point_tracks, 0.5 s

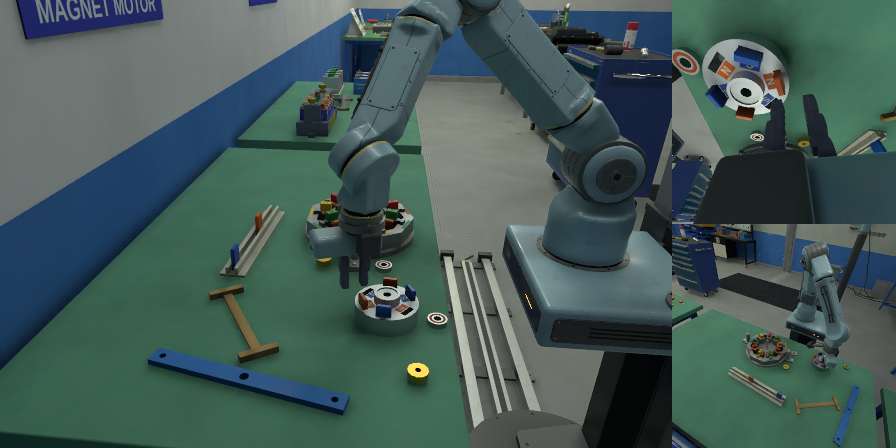R 38 85 802, -1 90 43, -96 11 -25, 20. Base. Camera 498, 1 -90 -43
0: (361.3, 207.2, 0.751)
1: (370.8, 275.0, 0.807)
2: (347.0, 278.4, 0.797)
base: (0.000, 0.000, 0.000)

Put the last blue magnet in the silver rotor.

0: (297.5, 189.3, 0.809)
1: (311.2, 254.7, 0.862)
2: (287.5, 255.6, 0.859)
